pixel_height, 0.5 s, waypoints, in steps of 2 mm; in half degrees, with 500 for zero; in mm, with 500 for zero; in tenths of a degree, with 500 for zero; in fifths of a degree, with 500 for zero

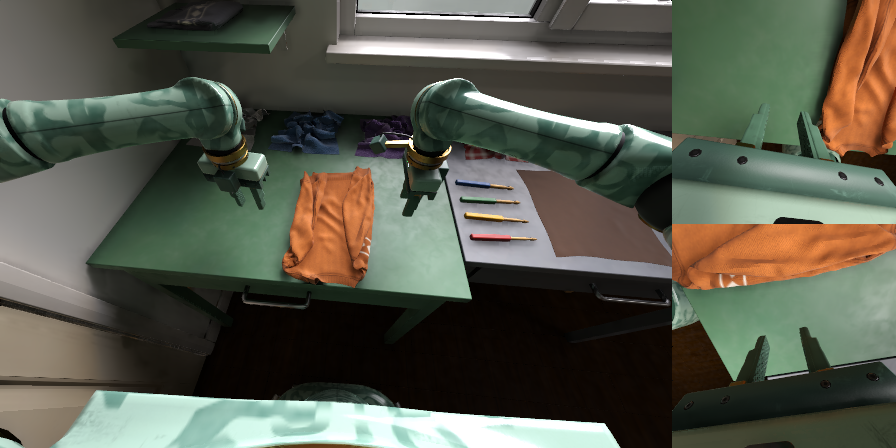R 156 397 336, -1 100 1, 7 -1 100, 41. L -187 396 338, 0 100 1, 98 0 -20, 37. Base. Head 3 55. Camera 1262, 0 82 57, 100 0 0

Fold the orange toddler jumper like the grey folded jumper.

R406196433500500500500 L250196433500484499500 B500500500
